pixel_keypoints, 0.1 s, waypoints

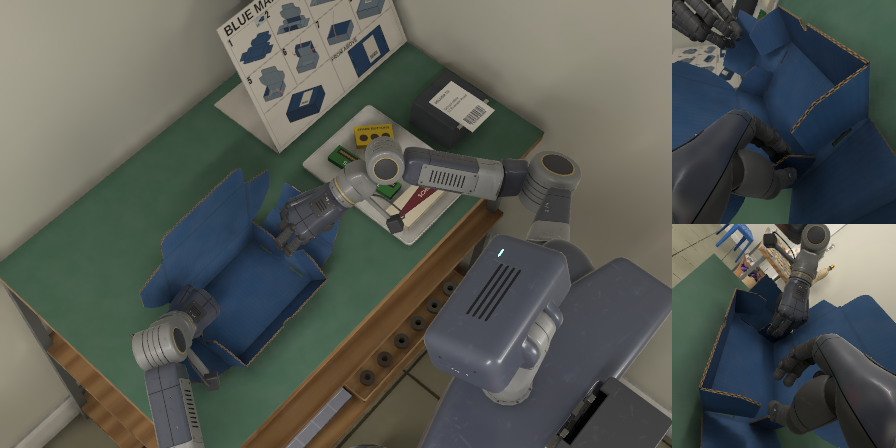R -73 36 1724, -38 45 81, -75 36 -55, 24, tips 15 27 124, 24 66 125, 6 66 125, -10 40 66, -22 39 60. L -262 180 1716, -33 25 91, -64 66 -41, 0, tips 15 -39 124, 23 -53 125, 7 -51 125, -10 -43 56, -22 -42 51. Base. Camera 1604, 2 -52 -85

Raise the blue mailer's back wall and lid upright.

R488489518474524518453539516t500501500i500500500m500500500r500500500l500500500 L370631502352653502360642502t504483494i500506498m499507497r500500500l501500501 B500500500
